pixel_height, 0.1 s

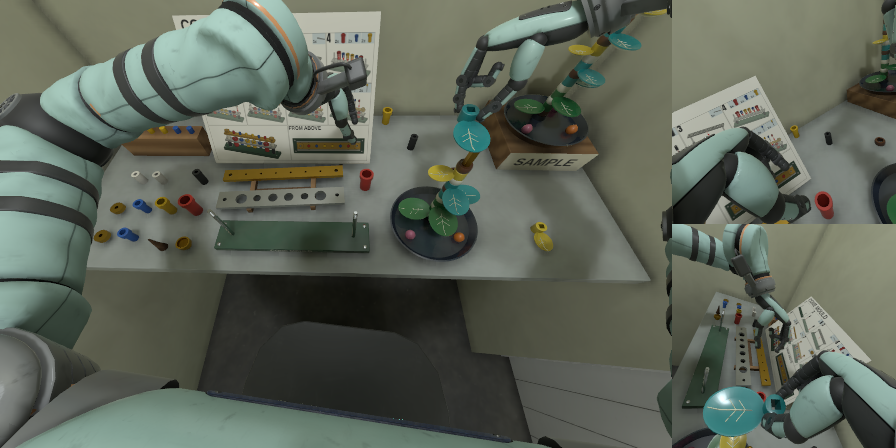R 178 203 280, -19 95 -24, -79 0 61, 10, tips 13 23 104, 13 53 105, 5 38 53. L 21 261 317, 42 91 -4, -11 0 -99, 21, tips 13 -16 105, 13 -63 105, 5 -36 62. Base. Camera 465, -2 89 46, 100 3 0

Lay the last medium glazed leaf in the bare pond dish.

R478111263499492500490t501510497i502489497m500500501 L352127204500500500501t500500500i500501500m500500500 B500500500
